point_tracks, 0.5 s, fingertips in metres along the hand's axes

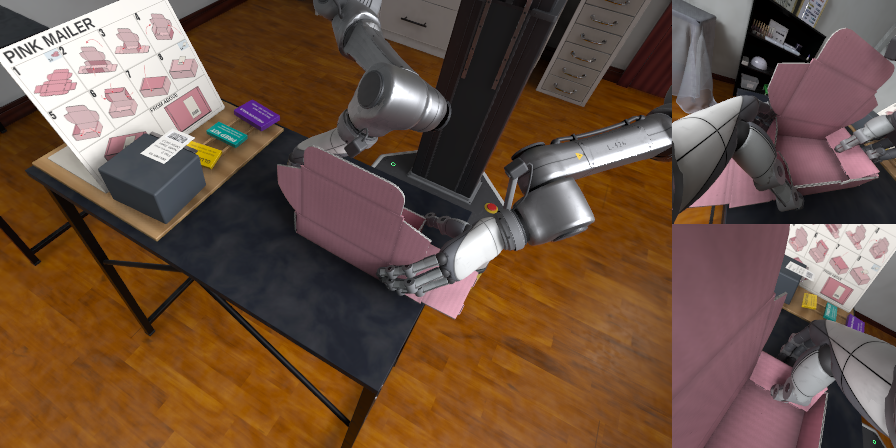R -40 -37 710, -5 81 59, -87 -32 36, 36, tips 14 24 135, 26 77 135, 7 77 135, -11 43 71. L 109 32 665, -76 -6 64, 50 -68 53, 104, tips 8 14 130, 24 -120 130, 7 -118 132, -11 -117 129. Base. Camera 1308, 7 -63 -78
0: (313.8, 137.4, 0.639)
1: (326.1, 206.8, 0.700)
2: (298.4, 196.9, 0.720)
3 thumb: (0.014, 0.024, 0.135)
4 index: (0.026, 0.077, 0.135)
5 middle: (0.007, 0.077, 0.135)
6 ring: (-0.011, 0.043, 0.071)
10: (474.3, 250.5, 0.588)
11: (416.9, 217.1, 0.698)
12: (385.2, 271.3, 0.632)
13 thumb: (0.008, 0.014, 0.130)
14 index: (0.024, -0.120, 0.130)
15 middle: (0.007, -0.118, 0.132)
16 ring: (-0.011, -0.117, 0.129)
base: (0.000, 0.000, 0.000)

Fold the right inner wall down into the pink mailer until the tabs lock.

0: (319.9, 145.3, 0.638)
1: (323.6, 210.7, 0.710)
2: (297.4, 197.4, 0.725)
3 thumb: (0.014, 0.026, 0.134)
6 ring: (-0.010, 0.043, 0.072)
10: (474.3, 250.6, 0.588)
11: (416.9, 217.3, 0.698)
12: (385.2, 271.5, 0.632)
13 thumb: (0.007, 0.015, 0.129)
14 index: (0.025, -0.120, 0.130)
15 middle: (0.007, -0.117, 0.133)
16 ring: (-0.011, -0.117, 0.130)
